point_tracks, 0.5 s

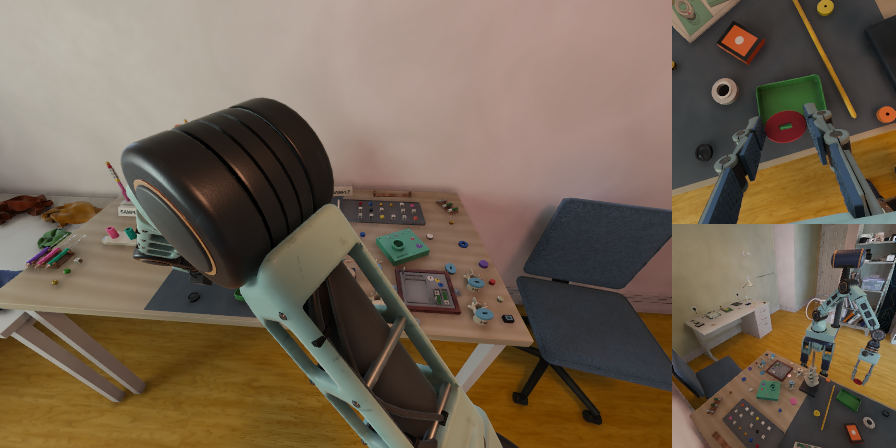R -262 125 693, 8 34 94, 99 8 -12, 46. Base. Camera 702, 0 -77 -63
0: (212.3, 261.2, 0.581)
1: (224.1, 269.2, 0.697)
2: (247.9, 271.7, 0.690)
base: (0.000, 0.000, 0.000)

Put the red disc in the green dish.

0: (221.2, 264.1, 0.614)
1: (232.3, 271.4, 0.730)
2: (252.5, 273.5, 0.724)
